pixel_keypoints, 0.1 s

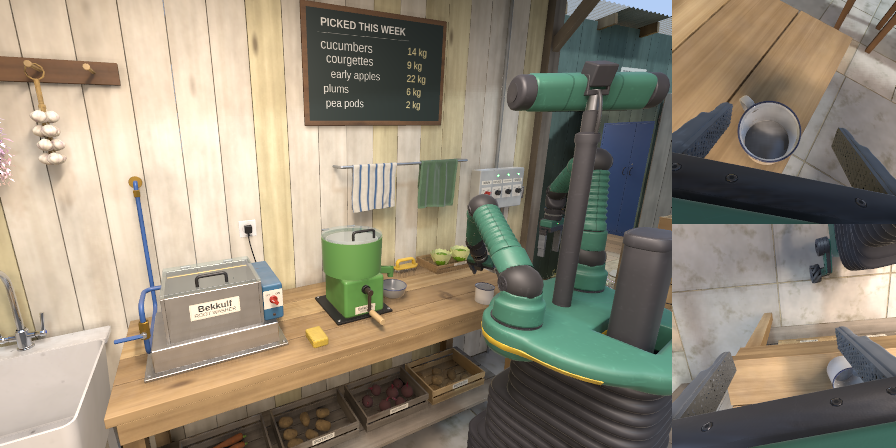R 923 118 1470, 2 97 24, -84 15 -52, 110. L 711 238 1588, 48 62 62, 69 17 -71, 110. Base. Camera 1643, -2 -97 -25

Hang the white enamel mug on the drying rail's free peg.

R713499500 L643555502662581502635570502
